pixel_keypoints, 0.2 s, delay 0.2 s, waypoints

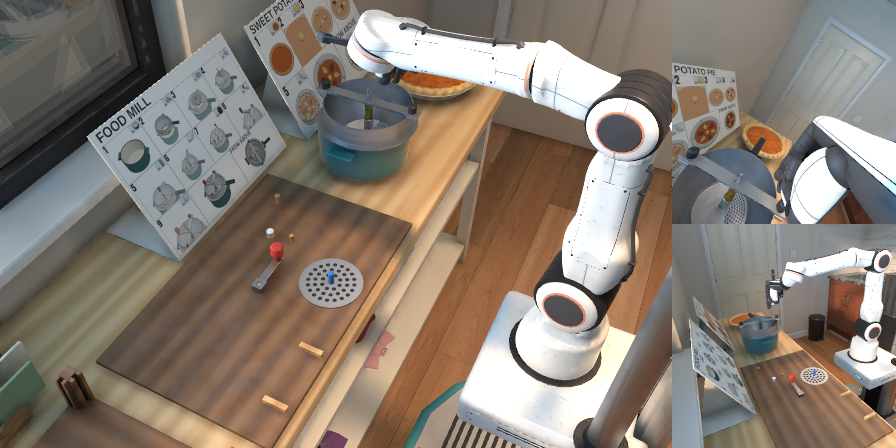R 125 -304 1388, 6 44 90, 44 -82 37, 0, tips 30 62 114, 24 68 177, 8 62 105, -14 57 94, -31 55 85. Camera 999, -1 -71 -70

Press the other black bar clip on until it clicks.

R517203523517268521521257521t501500500i500500500m500500500r500500500l500500500
